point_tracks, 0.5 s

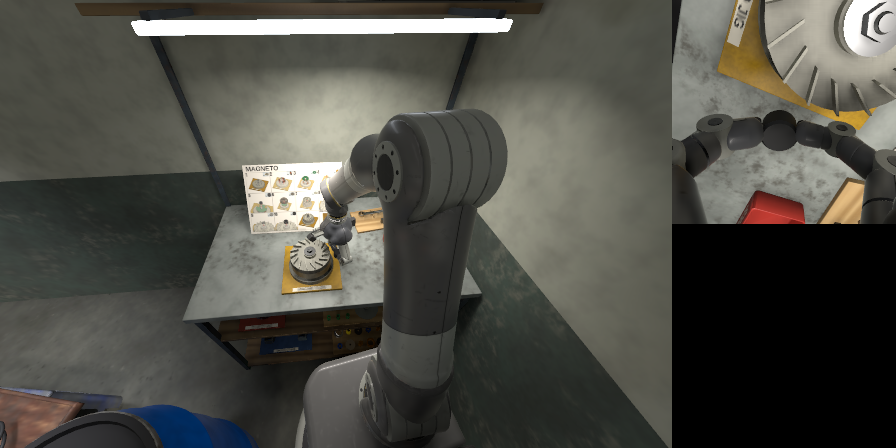R 3 107 809, 0 71 71, -45 -63 63, 24, tips 0 -28 157, 30 126 155, 0 19 160, -30 126 155. Camera 752, 0 -71 -70
0: (336.1, 229.8, 0.725)
1: (338.6, 257.0, 0.795)
2: (333.1, 248.4, 0.823)
3: (0.000, -0.028, 0.157)
4: (0.030, 0.126, 0.155)
5: (0.000, 0.019, 0.160)
6: (-0.030, 0.126, 0.155)

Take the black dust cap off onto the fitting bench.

0: (365.2, 240.2, 0.742)
1: (362.3, 264.8, 0.816)
2: (361.6, 258.4, 0.837)
3: (0.000, -0.010, 0.149)
4: (0.030, 0.127, 0.155)
5: (0.000, -0.009, 0.143)
6: (-0.030, 0.127, 0.155)
